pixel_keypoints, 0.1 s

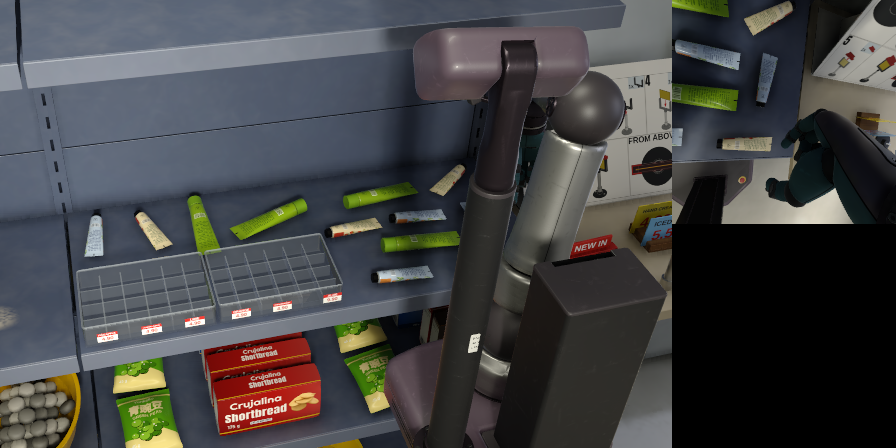R 329 -51 1643, -11 99 3, 23 0 97, 28, tips 15 17 124, 15 76 126, 6 43 74, -10 40 66, -21 39 60. Base. Camera 1967, 4 -78 -62

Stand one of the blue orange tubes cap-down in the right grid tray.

R680376507659464505670471503t500500500i500500500m500499499r499500500l500500500 B500500500
